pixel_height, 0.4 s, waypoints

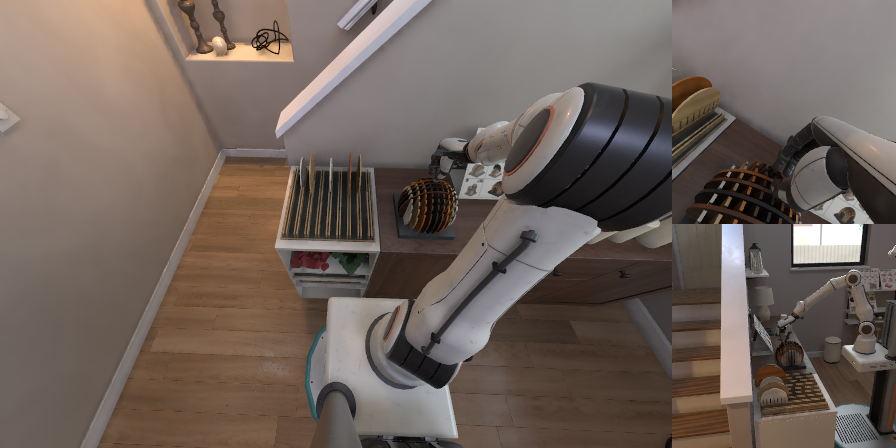R 372 600 606, -2 100 6, 10 -6 99, 13, tips 21 49 177, 34 84 178, 9 84 178, -14 57 93, -30 56 85. Base. Camera 811, 0 84 54, 100 0 0

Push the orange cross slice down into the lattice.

R433172212499495498501t500499500i500501500m500500500r500500500l500500500
